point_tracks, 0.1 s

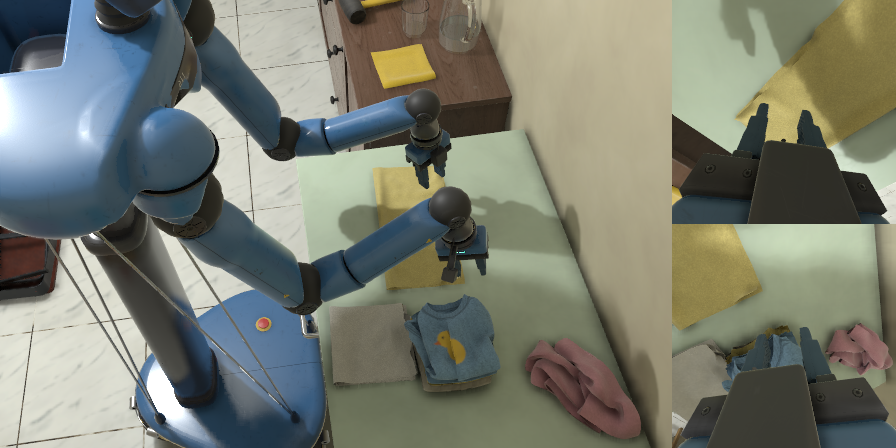R 272 88 1436, 31 53 79, 94 -8 -32, 39. L 224 -112 1655, 19 60 78, -78 57 -25, 39. Base. Camera 2172, -5 -58 -81
0: (459.1, 236.3, 1.341)
1: (454.6, 267.3, 1.445)
2: (484.0, 265.7, 1.426)
10: (426.3, 139.9, 1.561)
11: (421.2, 182.3, 1.647)
12: (440.0, 168.2, 1.662)
base: (0.000, 0.000, 0.000)

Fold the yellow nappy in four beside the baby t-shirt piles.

0: (459.5, 238.7, 1.336)
1: (455.6, 271.7, 1.437)
2: (484.8, 266.2, 1.423)
10: (422.7, 145.9, 1.550)
11: (419.0, 189.0, 1.635)
12: (436.1, 173.5, 1.653)
